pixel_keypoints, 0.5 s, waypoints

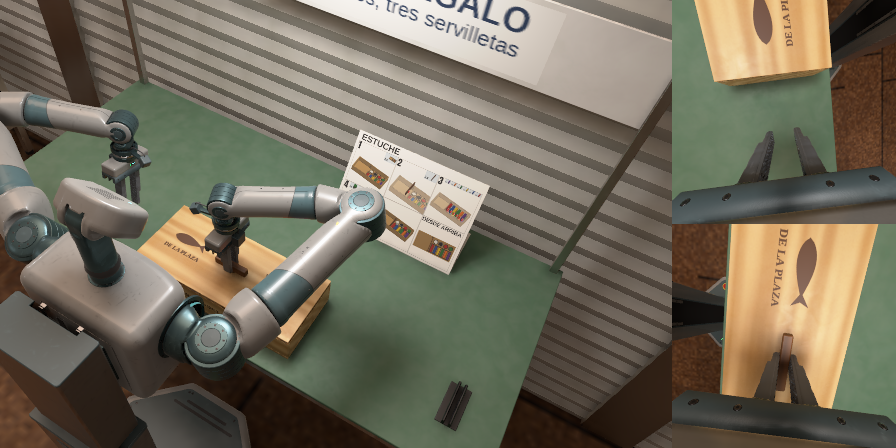R -288 111 1547, -8 64 76, 49 -64 59, 18. L -597 -61 1634, -16 74 65, -47 52 -71, 37. Base. Camera 1390, 8 -64 -77

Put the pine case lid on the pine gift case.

R392520503393565506397557499 L291418500287474500301460500
